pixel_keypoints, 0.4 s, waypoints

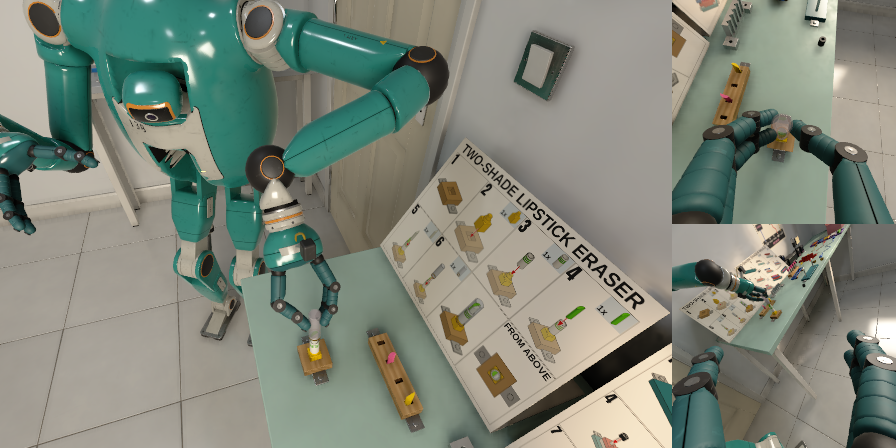R -480 -54 623, 80 59 -11, -59 76 -25, 126, tips 0 -75 146, 12 74 147, -12 74 147. L -36 145 561, 26 96 12, -90 28 -34, 11, tips 0 14 145, 12 -14 147, -12 -15 146. Base. Camera 615, 4 -73 -68

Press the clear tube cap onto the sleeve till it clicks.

R173393500 L456539520470650523482643516t500484493i500514495m500512496 B500500500
